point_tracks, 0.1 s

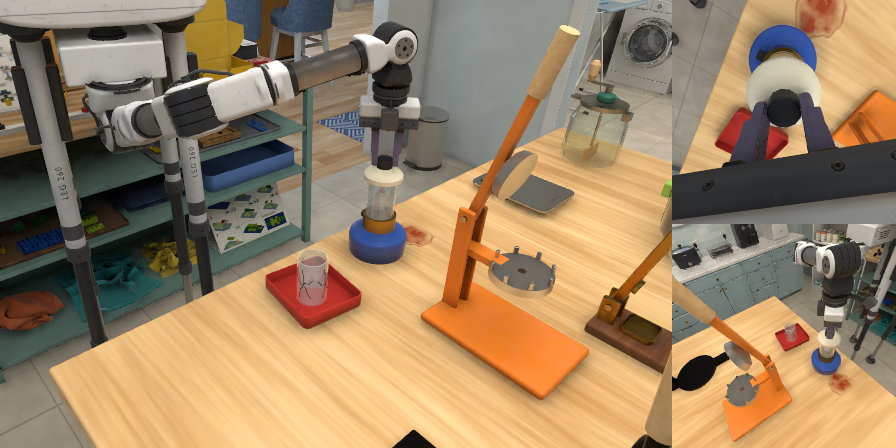R 98 -129 1070, -3 85 53, 100 5 -3, 30. Camera 1565, 4 -85 -53
0: (389.0, 99.4, 1.006)
1: (371.5, 157.3, 1.070)
2: (396.7, 158.6, 1.069)

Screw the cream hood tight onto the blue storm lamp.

0: (389.0, 100.4, 1.007)
1: (379.5, 157.6, 1.075)
2: (388.5, 160.1, 1.066)
